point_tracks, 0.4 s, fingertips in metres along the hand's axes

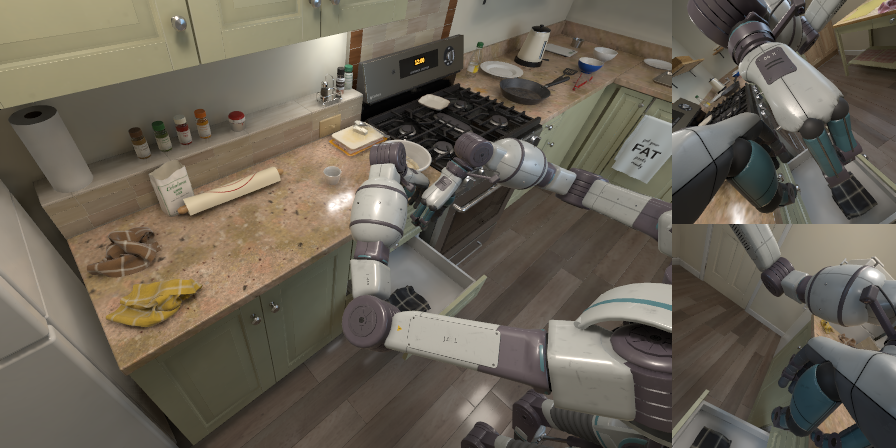R 293 -10 1118, -10 66 74, -81 39 -45, 33, tips 21 31 153, 30 84 155, 6 85 154. L 240 -59 1160, -4 70 72, -81 39 -43, 34, tips 21 -31 153, 30 -85 154, 6 -85 154. Base. Camera 1796, 4 -71 -71
0: (439.5, 192.5, 1.028)
1: (433.2, 216.7, 1.129)
2: (421.6, 223.1, 1.106)
3 thumb: (0.021, 0.031, 0.153)
4 index: (0.030, 0.084, 0.155)
5 middle: (0.006, 0.085, 0.154)
10: (415.2, 176.1, 1.075)
11: (401.8, 208.0, 1.149)
12: (413.7, 202.0, 1.172)
13 thumb: (0.021, -0.031, 0.153)
14 index: (0.030, -0.085, 0.154)
15 middle: (0.006, -0.085, 0.154)
base: (0.000, 0.000, 0.000)

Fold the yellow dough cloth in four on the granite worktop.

0: (439.3, 192.7, 1.028)
1: (433.1, 216.9, 1.129)
2: (421.4, 223.4, 1.105)
3 thumb: (0.022, 0.031, 0.153)
4 index: (0.030, 0.085, 0.155)
10: (415.0, 176.1, 1.074)
11: (401.6, 208.0, 1.149)
12: (413.4, 201.9, 1.172)
14 index: (0.030, -0.086, 0.154)
base: (0.016, 0.049, 0.002)
